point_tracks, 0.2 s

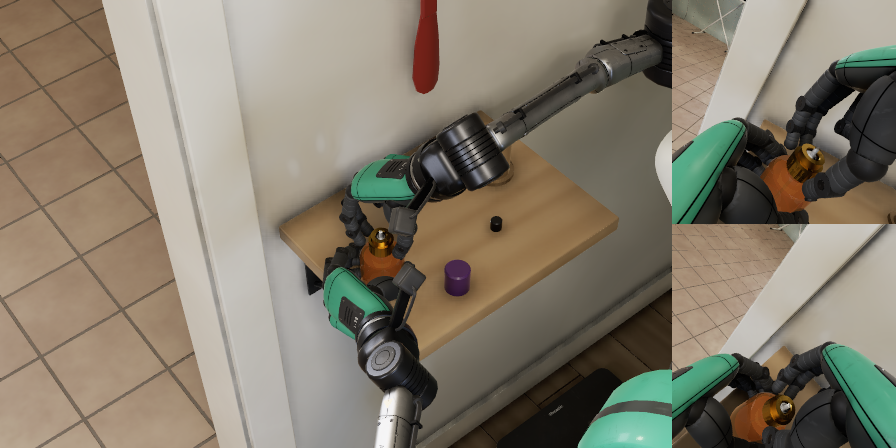R 51 18 1323, 2 65 76, -81 -43 40, 34, tips 14 20 125, 24 68 125, 6 69 126, -10 40 58, -22 41 53. L 53 44 1358, 40 -37 84, 91 29 -30, 44, tips 15 -13 124, 20 -71 125, 4 -73 125, -13 -73 122, -27 -87 109. Camera 1083, -6 -67 -74
0: (378.3, 168.4, 1.233)
1: (396.9, 248.4, 1.313)
2: (359.2, 228.7, 1.334)
3: (0.014, 0.020, 0.125)
4: (0.024, 0.068, 0.125)
5: (0.006, 0.069, 0.126)
6: (-0.010, 0.040, 0.058)
7: (-0.022, 0.041, 0.053)
10: (340.1, 302.2, 1.258)
11: (403.6, 267.7, 1.349)
12: (355.0, 251.7, 1.368)
13: (0.015, -0.013, 0.124)
14: (0.020, -0.071, 0.125)
15: (0.004, -0.073, 0.125)
16: (-0.013, -0.073, 0.122)
17: (-0.027, -0.087, 0.109)

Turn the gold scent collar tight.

0: (377.4, 167.5, 1.233)
1: (399.3, 241.5, 1.319)
2: (353.8, 236.3, 1.326)
3: (0.015, 0.022, 0.125)
4: (0.024, 0.070, 0.126)
5: (0.006, 0.071, 0.125)
6: (-0.010, 0.041, 0.062)
7: (-0.021, 0.039, 0.057)
10: (340.5, 304.3, 1.261)
11: (398.4, 267.5, 1.354)
12: (361.2, 255.7, 1.369)
13: (0.015, -0.042, 0.118)
14: (0.020, -0.055, 0.120)
15: (0.004, -0.063, 0.122)
16: (-0.013, -0.068, 0.121)
17: (-0.033, -0.084, 0.110)
